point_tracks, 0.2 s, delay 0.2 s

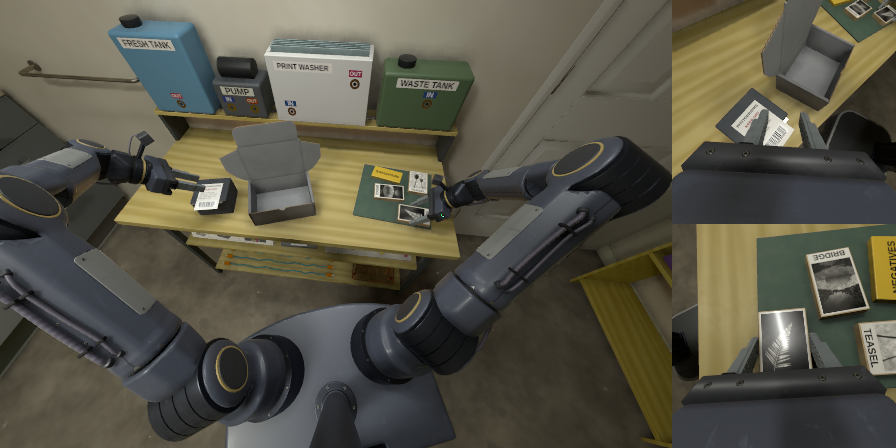R 277 -37 795, -59 32 74, 22 -82 52, 70. L -417 -123 673, 55 7 83, 61 65 -46, 44. Base. Camera 674, 0 -54 -84
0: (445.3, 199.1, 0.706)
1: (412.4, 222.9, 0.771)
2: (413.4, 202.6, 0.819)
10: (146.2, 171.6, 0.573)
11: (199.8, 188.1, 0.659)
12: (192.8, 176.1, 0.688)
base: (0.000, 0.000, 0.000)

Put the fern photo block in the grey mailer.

0: (446.8, 188.4, 0.669)
1: (412.4, 213.5, 0.736)
2: (413.0, 195.0, 0.778)
